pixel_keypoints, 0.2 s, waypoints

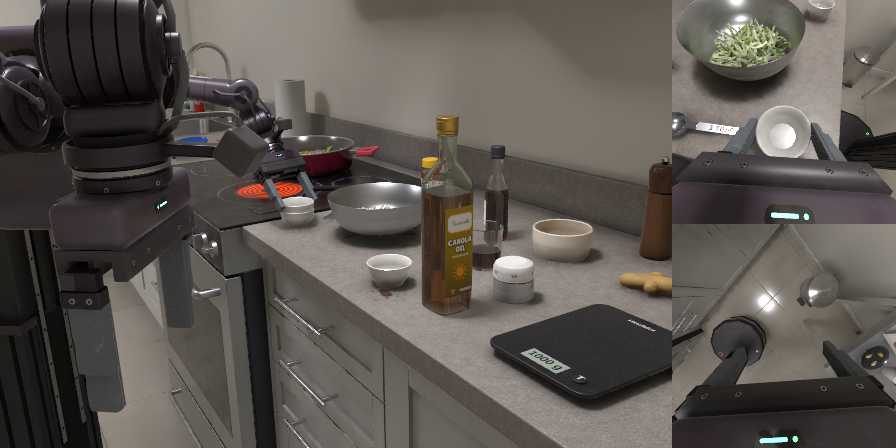R -135 89 477, 4 96 29, -17 30 -94, 110. L -86 -49 1444, 46 83 -31, -78 21 -59, 75. Base. Camera 426, -4 -96 -29

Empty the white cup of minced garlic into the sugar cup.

R290440500 L436400500438473496481458504 B500500500
